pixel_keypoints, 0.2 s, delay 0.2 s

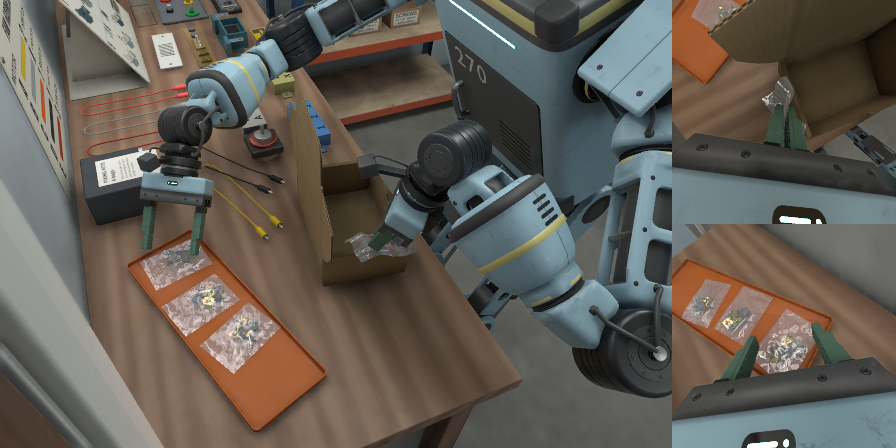R -286 37 894, -12 99 0, -99 -12 9, 74. L 66 24 794, -39 54 75, 34 -67 66, 4. Base. Camera 729, 2 -68 -73

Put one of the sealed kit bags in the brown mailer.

R343428500 L556432613523481604516497604 B500500500
